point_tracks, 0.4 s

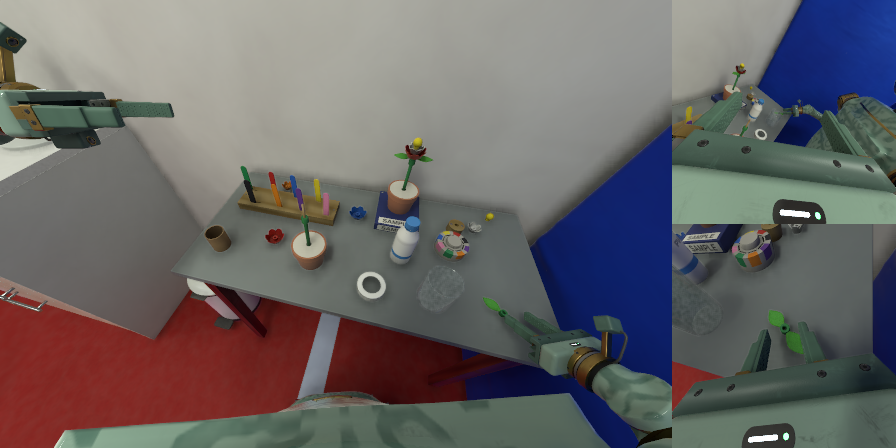R 427 222 519, -11 -21 97, 99 -10 9, 39. L -270 -153 309, 99 -4 12, 13 50 -85, 110. Base. Camera 584, 0 -65 -76
0: (580.9, 360.5, 0.402)
1: (507.9, 320.7, 0.516)
2: (531.2, 317.0, 0.521)
10: (39.1, 110.1, 0.294)
11: (103.8, 116.8, 0.253)
12: (164.3, 109.0, 0.365)
base: (0.000, 0.000, 0.000)

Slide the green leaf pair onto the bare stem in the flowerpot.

0: (557.1, 347.3, 0.438)
1: (494.0, 312.8, 0.552)
2: (516.0, 309.6, 0.558)
